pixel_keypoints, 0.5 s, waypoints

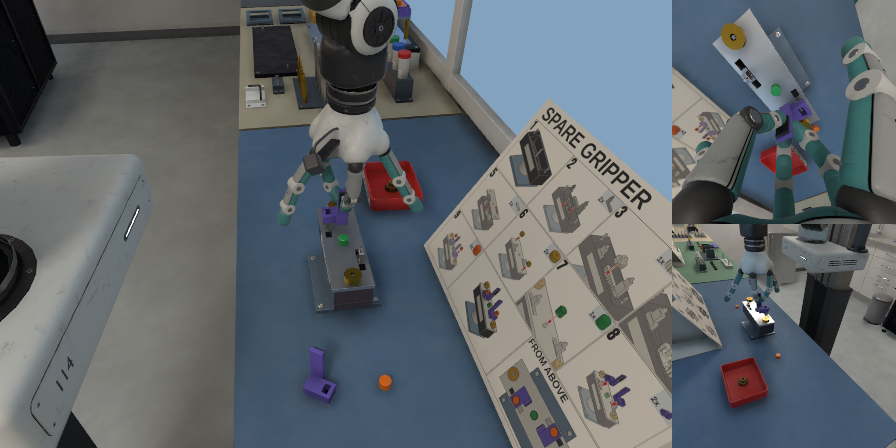R 12 -36 667, -4 75 66, -18 -66 73, 5, tips 0 -10 146, 89 -29 145, 6 9 146, -6 9 146, -98 -31 142. Camera 548, 0 -77 -64

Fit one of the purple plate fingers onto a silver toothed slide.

R514356504509471507506458501t500515491i501500500m493490492r508487491l498499498
